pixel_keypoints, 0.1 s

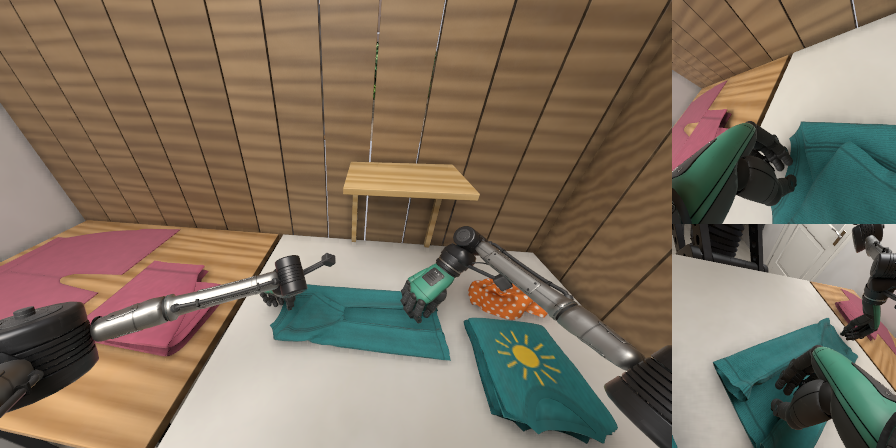R 221 233 573, 1 85 53, -93 21 -31, 12, tips 15 33 125, 21 60 125, 4 60 126, -13 61 122, -28 63 109. L -134 215 614, 1 84 54, 59 43 -68, 12, tips 15 -33 124, 21 -60 125, 4 -60 125, -12 -61 122, -28 -63 110. Base. Camera 1343, -1 -84 -54

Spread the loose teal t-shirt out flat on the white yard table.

R594590512t500500500i500500500m500500499r500500500l500500500 L445572509453624513449614503t500500500i500500500m500500500r500500500l500500500 B500500500
